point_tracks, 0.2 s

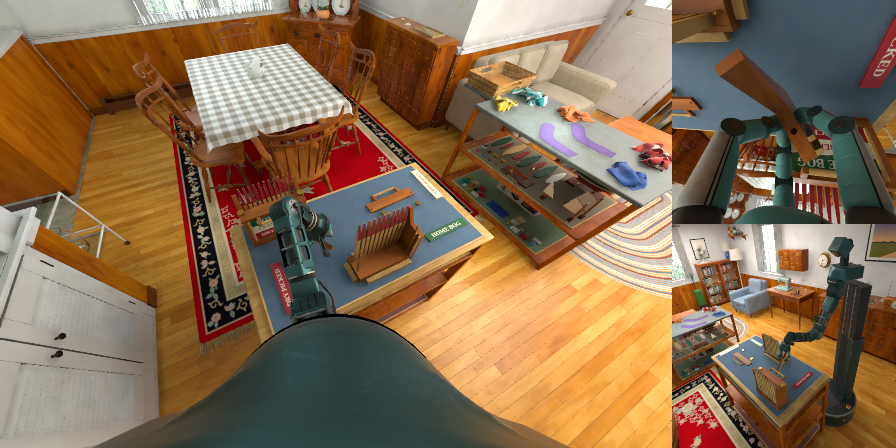R -68 39 833, -3 28 96, -99 -11 0, 10, tips 0 -8 149, 20 11 154, -7 4 150. Base. Camera 1726, 0 -59 -81
0: (313.8, 224.9, 0.718)
1: (319.8, 234.6, 0.833)
2: (311.5, 233.7, 0.833)
3: (0.000, -0.008, 0.149)
4: (0.020, 0.011, 0.154)
5: (-0.007, 0.004, 0.150)
base: (0.000, 0.000, 0.000)

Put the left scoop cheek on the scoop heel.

0: (317.9, 226.0, 0.715)
1: (320.2, 233.3, 0.832)
2: (314.6, 231.8, 0.832)
3: (0.000, -0.001, 0.145)
4: (-0.003, -0.002, 0.141)
5: (0.007, -0.003, 0.141)
